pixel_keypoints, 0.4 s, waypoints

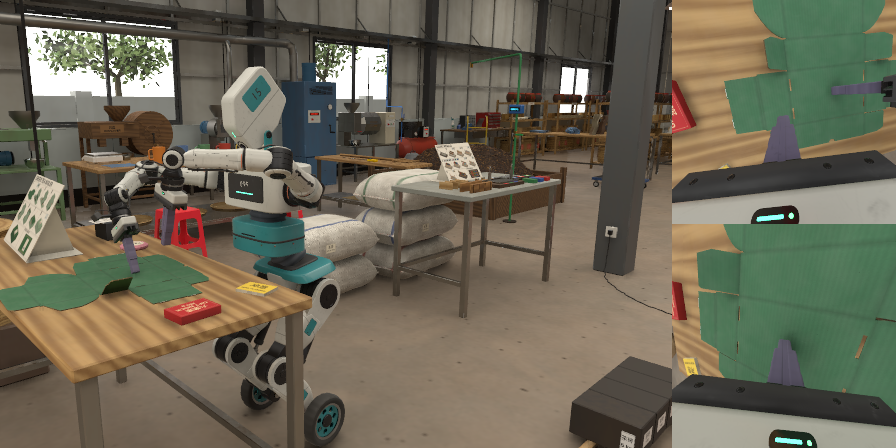R -664 150 1856, 32 93 -19, -56 35 75, 0. L -517 51 1709, -18 94 28, -64 -33 70, 0. Base. Camera 556, 0 -98 -21

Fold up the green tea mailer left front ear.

R296522487307571485304574489 L334468500329522500332525500 B500500500
